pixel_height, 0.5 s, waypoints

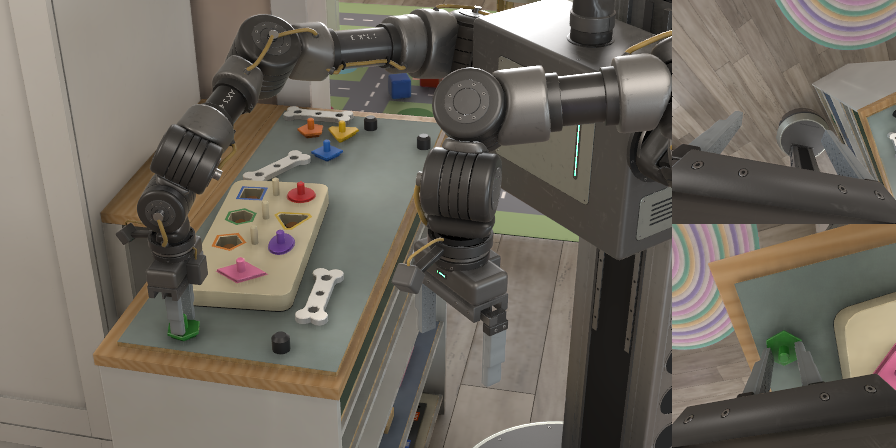R -272 987 1407, 0 100 0, 25 0 97, 31. L 109 765 1021, 0 100 0, -53 0 85, 110. Base. Camera 1024, -2 51 86, 100 4 0

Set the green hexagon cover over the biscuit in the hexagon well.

R182318037500500500476 L457345259
